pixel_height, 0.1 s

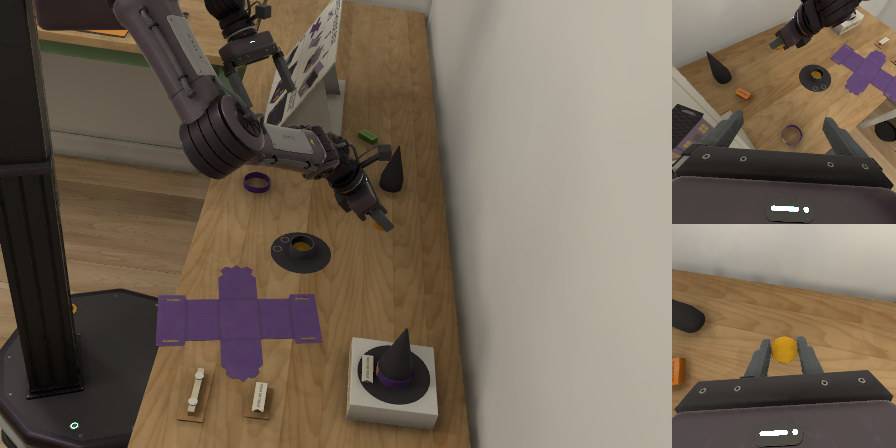R 217 897 1136, 64 75 16, 24 0 -97, 36. L -37 761 1331, 51 71 -49, -69 0 -73, 110. Base. Camera 965, 8 63 77, 99 -13 0

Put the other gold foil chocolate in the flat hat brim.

R361217073500501500496 L268093204500500500500 B500500500
